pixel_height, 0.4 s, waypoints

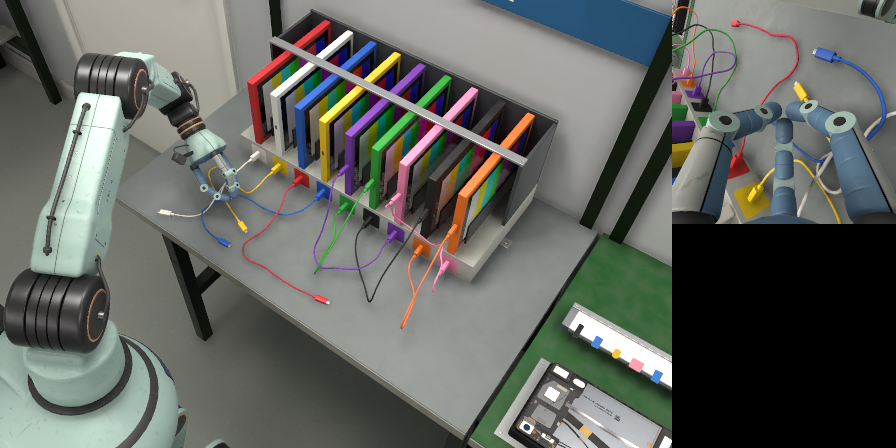R -241 1133 972, 50 61 -61, -47 78 41, 6, tips 0 -11 147, 9 5 147, -9 6 146. Base. Camera 1205, -1 79 62, 100 1 0

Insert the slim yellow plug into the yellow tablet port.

R230199059515521498501i500500500m499500501 B500500500
